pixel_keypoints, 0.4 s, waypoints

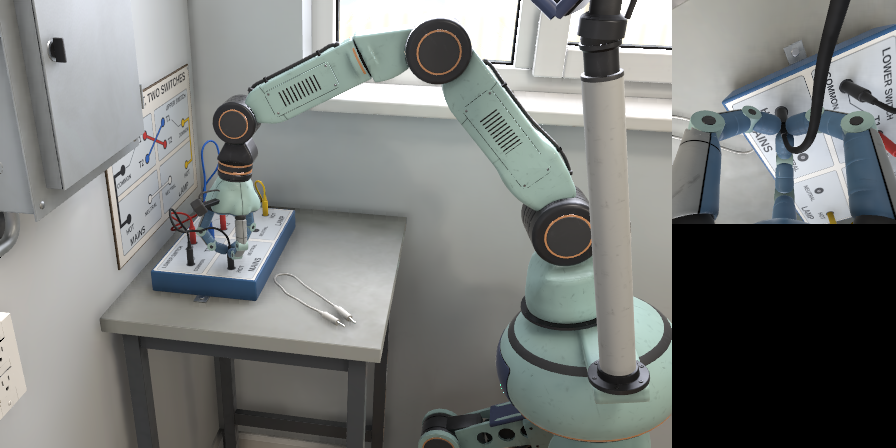R -193 55 1275, -11 92 37, -46 -38 80, 7, tips 0 -12 131, 9 5 131, -9 6 132. Base. Camera 1465, 1 -90 -43

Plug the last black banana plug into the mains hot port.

R397451500396547502392540498t500509495i488493492m513492491
